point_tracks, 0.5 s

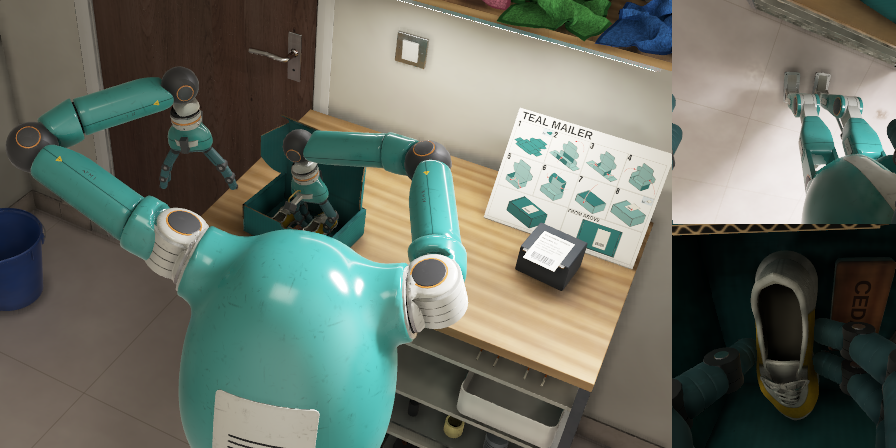R -43 2 2061, 15 72 68, -84 -27 48, 31, tips 0 -24 145, 12 24 147, -12 25 146. L -290 -90 1871, 5 76 65, 99 7 -16, 126, tips 0 75 145, 12 -74 147, -12 -74 147. Base. Camera 2261, 6 -76 -64
0: (307.7, 185.1, 1.979)
1: (325.8, 226.8, 2.048)
2: (307.6, 220.9, 2.073)
3: (0.000, -0.024, 0.145)
4: (0.012, 0.024, 0.147)
5: (-0.012, 0.025, 0.146)
10: (188.3, 133.1, 1.794)
11: (230.8, 182.3, 1.860)
12: (164.2, 178.1, 1.883)
13: (0.000, 0.075, 0.145)
14: (0.012, -0.074, 0.147)
15: (-0.012, -0.074, 0.147)
base: (0.000, 0.000, 0.000)

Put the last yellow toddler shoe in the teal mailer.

0: (307.3, 191.1, 1.990)
1: (322.7, 231.5, 2.063)
2: (309.8, 227.2, 2.080)
3: (0.000, -0.011, 0.141)
4: (0.012, 0.013, 0.144)
5: (-0.012, 0.016, 0.144)
10: (188.3, 133.2, 1.794)
11: (230.8, 182.4, 1.859)
12: (164.2, 178.3, 1.883)
14: (0.012, -0.075, 0.147)
